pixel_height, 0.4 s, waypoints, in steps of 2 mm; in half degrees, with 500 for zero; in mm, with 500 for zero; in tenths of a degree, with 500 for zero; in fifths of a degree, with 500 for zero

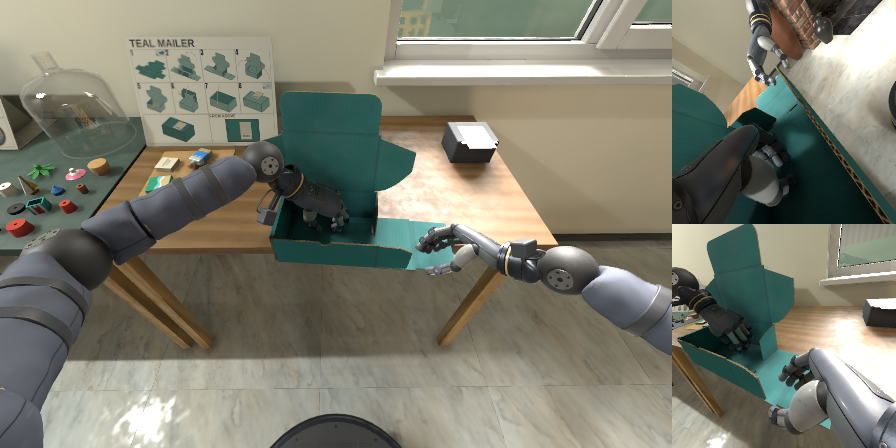R 186 480 330, -71 70 0, -12 -12 99, 37, tips 15 21 124, 21 73 125, 4 73 125, -13 73 122, -27 76 110. L -24 503 427, 2 99 14, -100 1 5, 20, tips 15 -31 123, 21 -65 124, 4 -66 125, -12 -67 121, -28 -69 109. Base. Head 0 49. Camera 1301, 0 75 66, 100 0 0

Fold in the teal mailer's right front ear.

R418278410487519490501t500500500i500500500m500500500r500500500l500500500 L324230395500500501506t500505501i501497501m500499500r500500501l500500500 B500500500
